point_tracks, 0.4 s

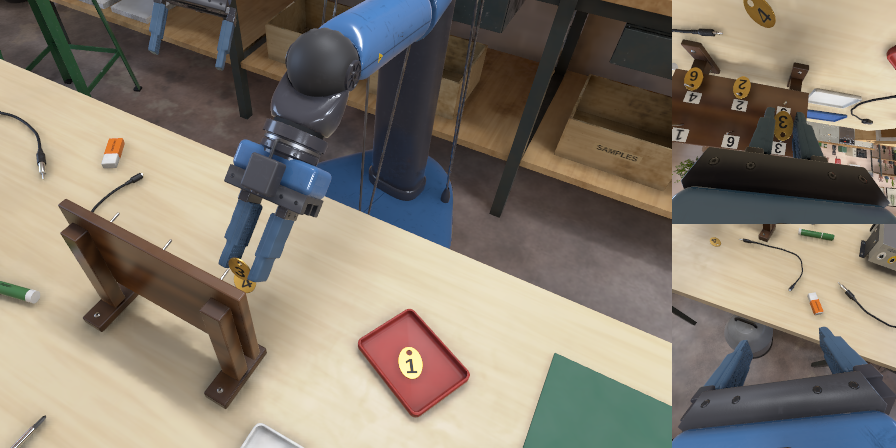R -238 -274 844, -22 97 10, -97 -21 -14, 94. L -97 42 563, -37 92 8, 87 38 -33, 27. Base. Camera 574, 0 -65 -76
0: (201.5, -23.2, 0.832)
1: (222.3, 61.4, 0.852)
2: (150.9, 43.7, 0.836)
10: (286.0, 157.6, 0.554)
11: (263.3, 271.0, 0.556)
12: (227.4, 253.4, 0.571)
base: (0.000, 0.000, 0.000)

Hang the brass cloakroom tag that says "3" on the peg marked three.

10: (280.1, 157.2, 0.543)
11: (255.3, 272.3, 0.544)
12: (221.9, 255.7, 0.559)
